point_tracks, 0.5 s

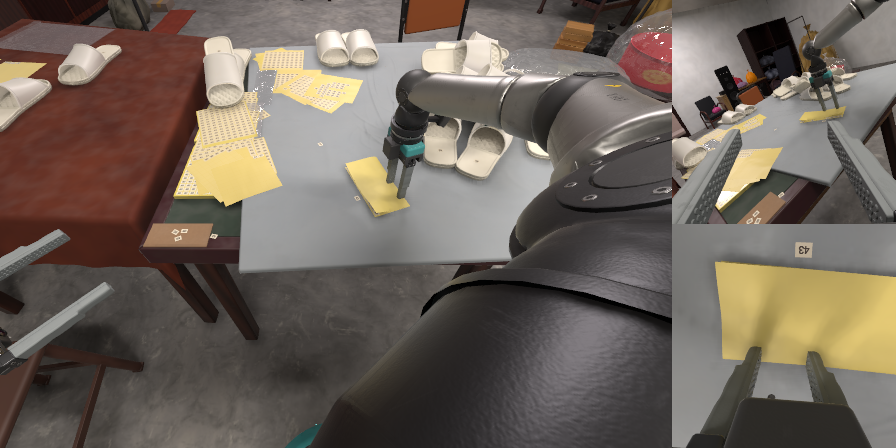R 137 -88 725, 0 62 79, -36 -73 57, 42. L -307 50 375, 66 -60 46, 72 67 -16, 80. Camera 531, 0 -62 -79
0: (404.1, 141.8, 0.631)
1: (401.4, 193.8, 0.708)
2: (388.8, 176.0, 0.743)
10: (-46.9, 343.3, 0.320)
11: (101.4, 295.1, 0.367)
12: (51.6, 236.6, 0.383)

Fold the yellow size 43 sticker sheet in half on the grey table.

0: (411.1, 141.8, 0.610)
1: (407.5, 195.3, 0.687)
2: (394.3, 176.9, 0.723)
10: (-47.0, 343.3, 0.319)
11: (101.3, 295.1, 0.367)
12: (51.6, 236.6, 0.383)
